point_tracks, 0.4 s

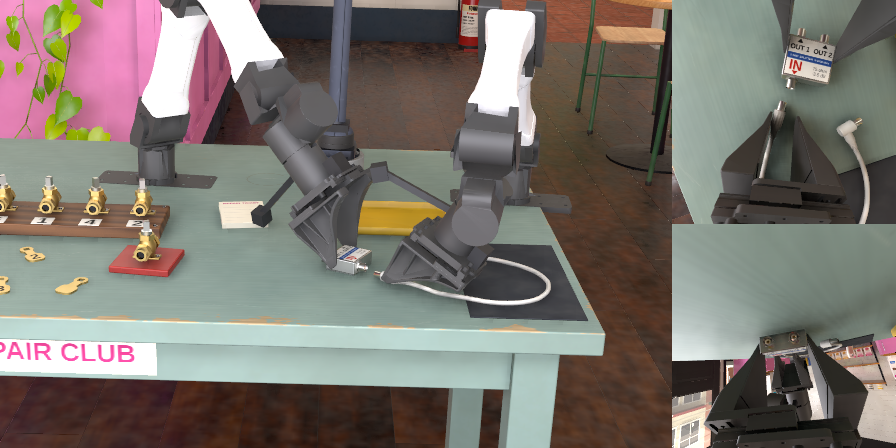R 5 42 1572, 58 81 -6, 48 -28 83, 54. L 78 64 1522, -46 75 48, 45 -27 85, 30. Camera 1390, 3 -94 -34
0: (288.7, 183.8, 1.579)
1: (325.4, 261.2, 1.542)
2: (350.6, 245.0, 1.603)
10: (437.0, 203.2, 1.464)
11: (400.2, 264.6, 1.543)
12: (384.9, 275.8, 1.500)

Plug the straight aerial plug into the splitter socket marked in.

0: (288.7, 183.7, 1.579)
1: (327.2, 260.0, 1.546)
2: (349.0, 246.0, 1.599)
10: (437.2, 203.3, 1.464)
11: (396.3, 267.6, 1.531)
12: (389.4, 272.7, 1.512)
